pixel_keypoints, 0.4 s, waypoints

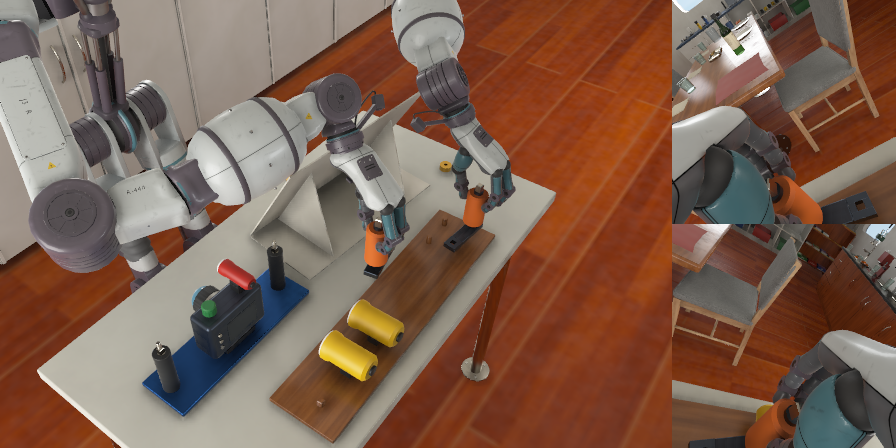R 74 13 1200, 1 72 70, 55 58 -60, 34, tips 21 32 153, 34 87 154, 9 87 154. L 295 -58 1400, 0 72 70, -83 -38 40, 34, tips 21 -32 153, 34 -86 154, 9 -87 154. Base. Camera 1080, 0 -71 -70

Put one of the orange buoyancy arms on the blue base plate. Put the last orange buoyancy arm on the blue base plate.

R501466444493535442511551454t504531490i498483495m499485495 L608389458595452462608467460t503472491i498515496m499516495 B500500500
